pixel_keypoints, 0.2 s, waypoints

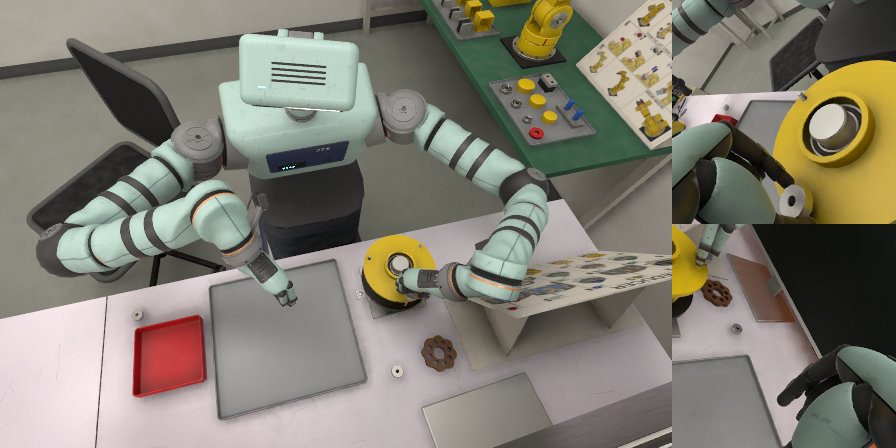R -102 122 660, -1 50 86, 70 62 -35, 26, tips 13 12 104, 13 66 105, 5 37 62. L 150 135 724, -1 51 86, 97 21 -12, 16, tips 12 -19 105, 13 -58 106, 5 -38 53. Base. Camera 832, 1 -50 -86

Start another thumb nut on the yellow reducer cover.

R460584522458609516473631520t500504500i500496500m501500500 L592554479588596482567590482t501503500i500496500m500500506 B500500500
